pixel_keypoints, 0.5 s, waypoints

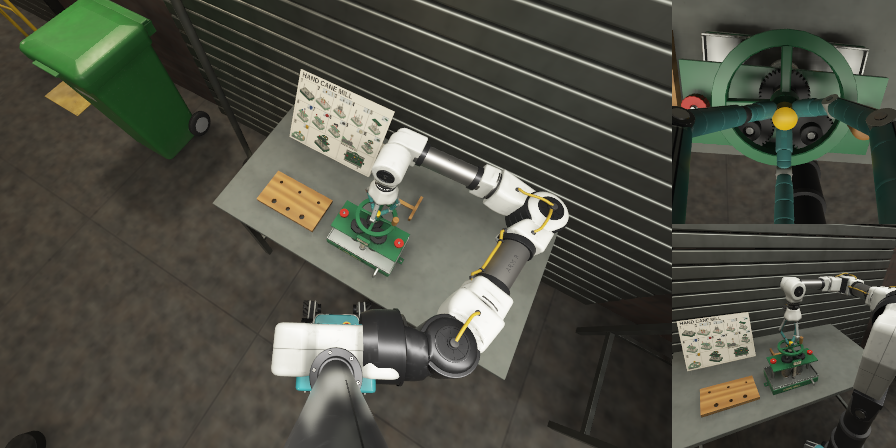R 137 -36 989, 1 37 93, 56 77 -31, 15, tips 0 -14 199, 13 7 199, -11 7 199. Base. Camera 1148, 0 -36 -93

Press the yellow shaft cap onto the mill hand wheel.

R544459507538480505542488508t501518494i470484485m528488487 B500500500
